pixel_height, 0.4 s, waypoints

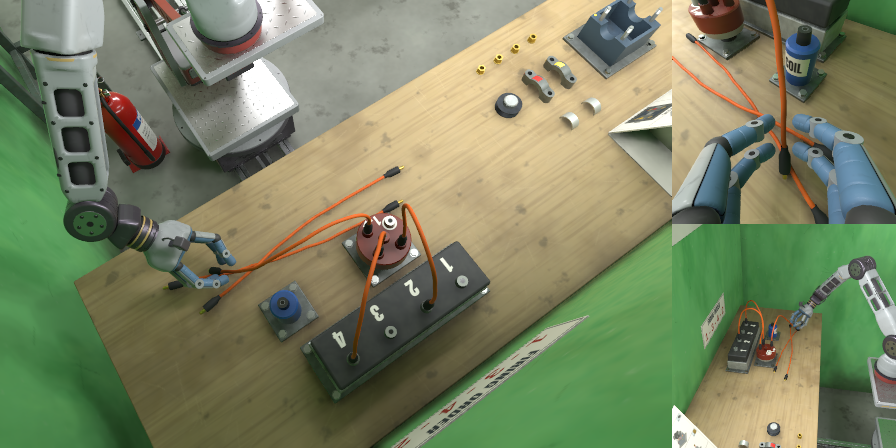R -239 865 222, 67 71 -20, -29 0 -96, 18, tips 19 -17 147, 18 18 147, -18 17 147, -18 -18 146. Base. Camera 926, -2 94 34, 100 2 0

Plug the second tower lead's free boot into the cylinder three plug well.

R222269058500501500497t500501500i500497500m500497500r500502500 B500500500
